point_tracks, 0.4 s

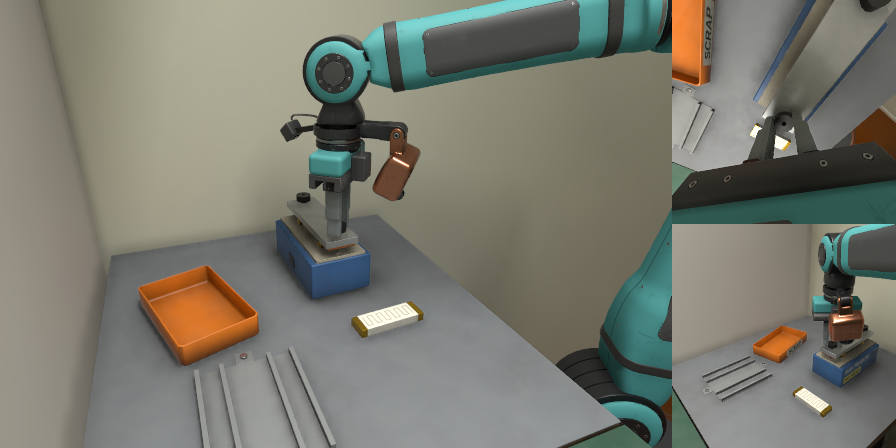R 3 0 681, 0 91 42, 34 -39 85, 24. Camera 402, 0 -91 -42
0: (337.5, 145.7, 0.631)
1: (332.1, 228.6, 0.662)
2: (341.9, 217.2, 0.700)

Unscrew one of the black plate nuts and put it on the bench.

0: (330.7, 131.4, 0.619)
1: (325.0, 215.8, 0.653)
2: (336.5, 206.3, 0.685)
